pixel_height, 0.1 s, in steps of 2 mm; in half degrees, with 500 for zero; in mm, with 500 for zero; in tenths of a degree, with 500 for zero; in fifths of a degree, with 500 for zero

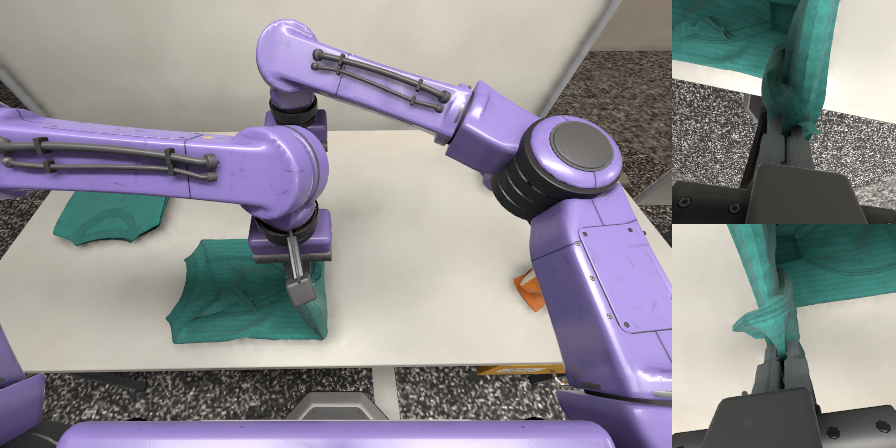R -62 391 392, 0 100 1, -100 0 -5, 8. L -54 400 197, 0 100 0, 100 0 4, 6. Base. Head 0 54. Camera 1462, 0 81 58, 100 0 0

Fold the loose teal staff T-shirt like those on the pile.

R316173536500506500498 L310269531500505500501 B500500518 E500500
